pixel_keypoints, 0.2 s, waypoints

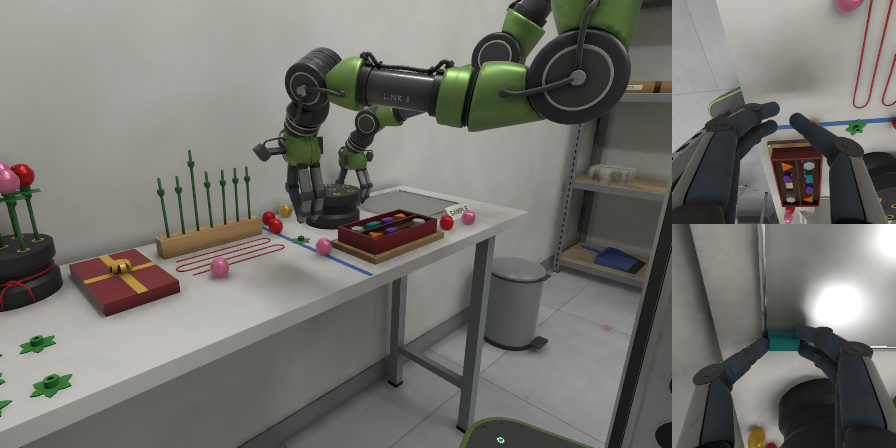R 52 -77 1236, 4 96 28, 76 16 -63, 29, tips 0 -24 145, 12 22 146, -12 23 146. L -59 -21 753, 3 96 28, -49 -23 84, 11, tips 0 15 145, 12 -13 146, -12 -14 147. Base. Camera 334, -1 -95 -31

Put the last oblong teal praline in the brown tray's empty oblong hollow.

R515387494512447490521449498t500505499i500497499m500497499 L463381500462478503472484497t500500500i500500500m500500500 B500500500
